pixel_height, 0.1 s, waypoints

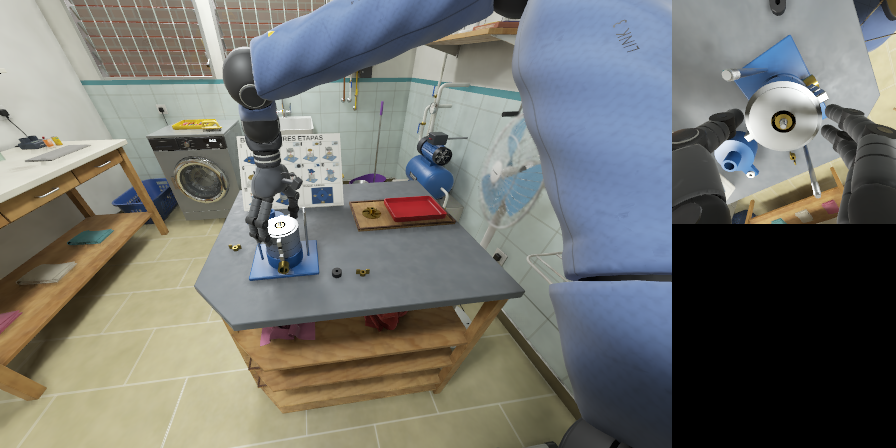R -158 368 506, 0 100 0, -46 0 -89, 107, tips 0 -66 177, 15 64 178, -15 64 178. Base. Head -12 36. Camera 507, 0 58 81, 100 0 0

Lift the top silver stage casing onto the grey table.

R279226133500500500501t500499500i500500500m500500500 B500500500 E505500
